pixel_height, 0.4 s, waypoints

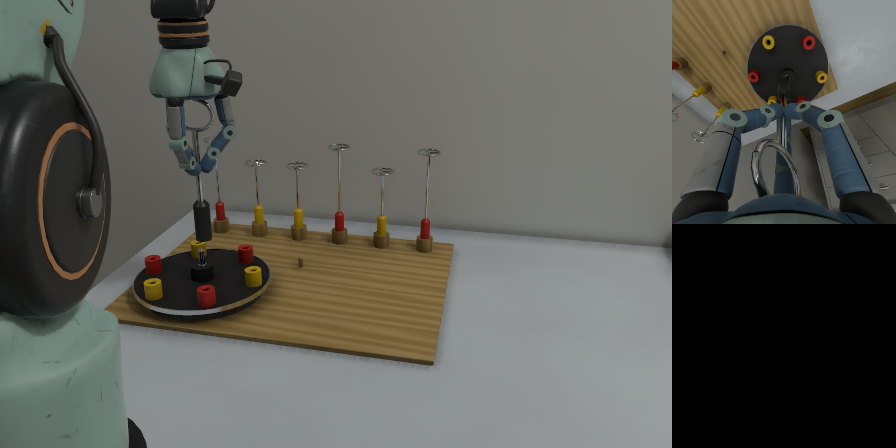R -183 231 776, 0 100 2, -96 1 -27, 3, tips 0 -10 145, 8 4 145, -8 5 145. Base. Camera 423, 0 38 93, 100 1 0

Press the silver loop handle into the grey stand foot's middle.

R191167187500500500497t500507496i489494493m511494493 B500500500
